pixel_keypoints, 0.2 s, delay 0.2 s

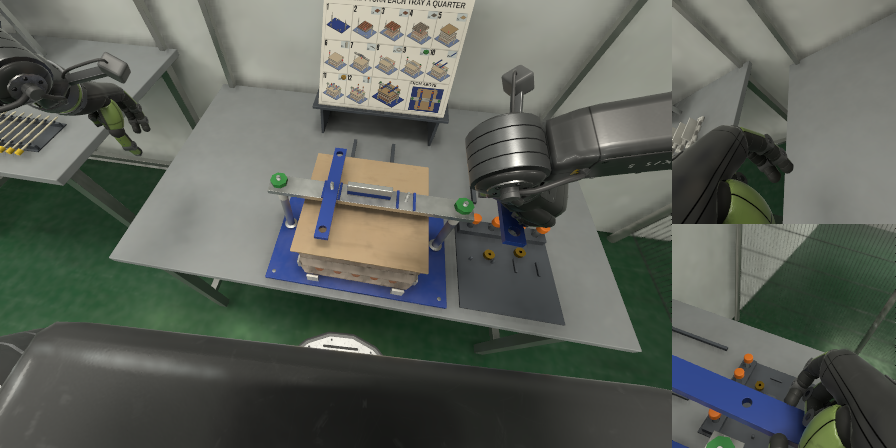R 287 -44 446, 8 11 99, 98 15 -9, 15, tips 17 26 107, 17 66 108, 6 45 63, -11 43 56, -22 42 51. L -389 -170 517, 0 51 86, 24 84 -49, 51, tips 15 -14 124, 24 -80 125, 6 -80 125, -10 -40 66, -21 -39 60. Base. Camera 1414, 0 -51 -86

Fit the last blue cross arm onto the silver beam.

R709431520653459513666461516t499512494i502488494m500500501r500500500l500500500 L253279498300387501304353495t500500500r500500500l500500499 B500500500
